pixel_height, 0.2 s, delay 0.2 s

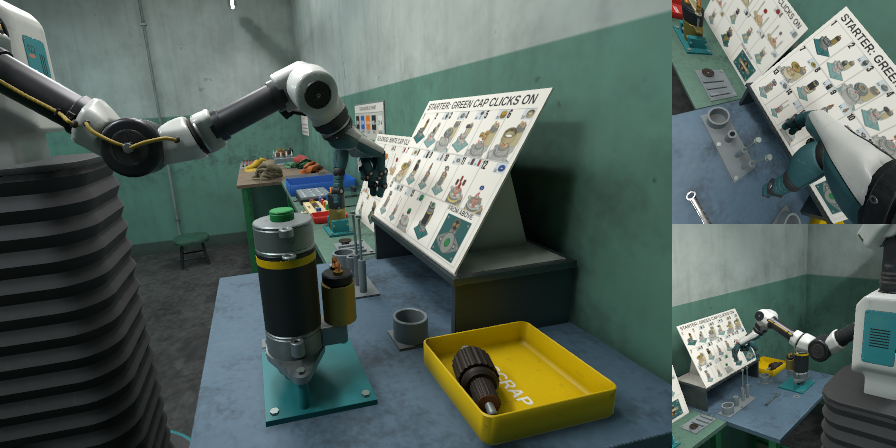R 32 153 792, 0 100 0, 75 0 66, 90, tips 15 -5 125, 24 100 125, 6 99 125, -10 40 66, -21 39 59. Base. Camera 361, -2 25 97, 100 7 0

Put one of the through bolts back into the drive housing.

R357195206500500500482t500510500i500489500m500489500r500500500l499500500 B500500500
